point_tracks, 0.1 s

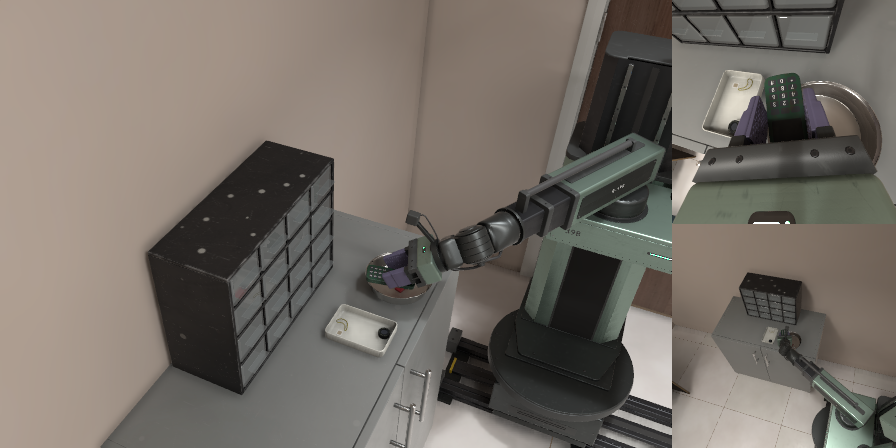R 117 99 1396, -88 32 37, 11 -61 78, 45. Base. Camera 1035, 1 -78 -63
0: (443.5, 253.0, 1.352)
1: (389.7, 280.5, 1.371)
2: (391.0, 259.9, 1.422)
base: (0.000, 0.000, 0.000)

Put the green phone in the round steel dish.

0: (450.8, 244.1, 1.375)
1: (397.6, 268.9, 1.399)
2: (398.9, 252.0, 1.442)
